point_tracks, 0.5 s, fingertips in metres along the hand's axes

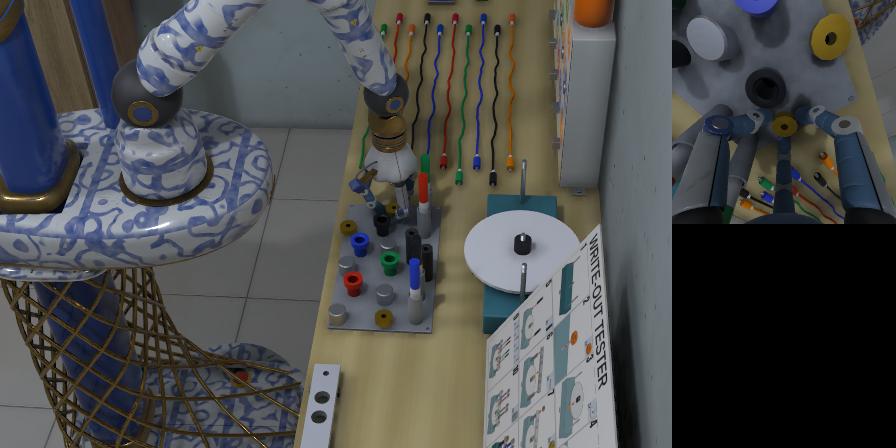R 104 -29 1905, 9 73 68, -32 -63 71, 32, tips 0 -24 147, 21 12 147, -21 12 147. Base. Camera 1302, -7 -73 -68
0: (389.6, 154.7, 1.824)
1: (398.5, 215.6, 1.887)
2: (388.0, 197.7, 1.924)
3 thumb: (0.000, -0.024, 0.147)
4 index: (0.021, 0.012, 0.147)
5 middle: (-0.021, 0.012, 0.147)
base: (0.000, 0.000, 0.000)

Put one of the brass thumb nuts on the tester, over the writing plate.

0: (389.6, 154.7, 1.824)
1: (396.3, 211.8, 1.895)
2: (390.2, 201.4, 1.916)
3 thumb: (0.000, -0.012, 0.143)
4 index: (0.006, 0.004, 0.141)
5 middle: (-0.006, 0.004, 0.141)
